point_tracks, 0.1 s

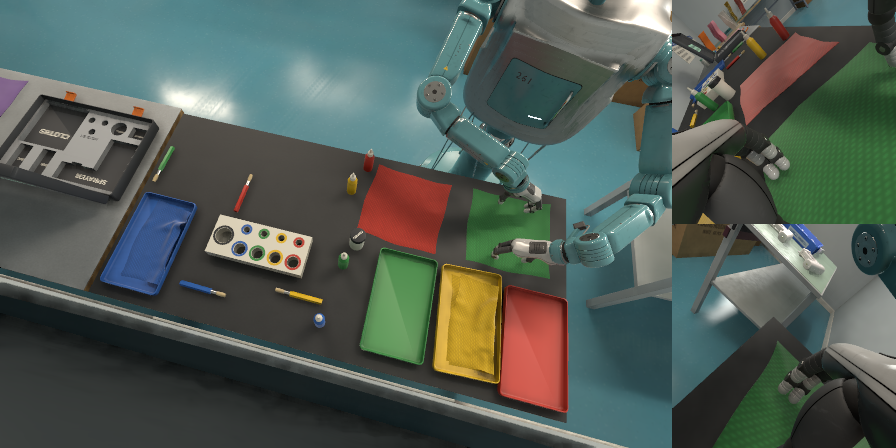R 563 -63 1095, -2 39 92, 97 24 -8, 65, tips 15 7 125, 21 87 126, 4 87 125. L 518 96 1028, -2 38 93, 97 24 -8, 66, tips 15 -7 124, 21 -87 125, 4 -88 125. Base. Camera 1003, 2 -38 -92
0: (534.3, 184.5, 0.984)
1: (499.9, 199.9, 1.098)
2: (527.3, 206.3, 1.091)
3: (0.015, 0.007, 0.125)
4: (0.021, 0.087, 0.126)
5: (0.004, 0.087, 0.125)
10: (532.1, 242.2, 0.917)
11: (524.7, 259.1, 1.024)
12: (495.6, 251.8, 1.031)
13: (0.015, -0.007, 0.124)
14: (0.021, -0.087, 0.125)
15: (0.004, -0.088, 0.125)
base: (0.000, 0.000, 0.000)

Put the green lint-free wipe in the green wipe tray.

0: (532.4, 186.2, 0.993)
1: (498.4, 201.3, 1.108)
2: (525.7, 207.6, 1.100)
3: (0.015, 0.006, 0.125)
10: (530.0, 243.4, 0.926)
11: (523.1, 260.1, 1.033)
12: (494.1, 252.9, 1.041)
14: (0.021, -0.088, 0.125)
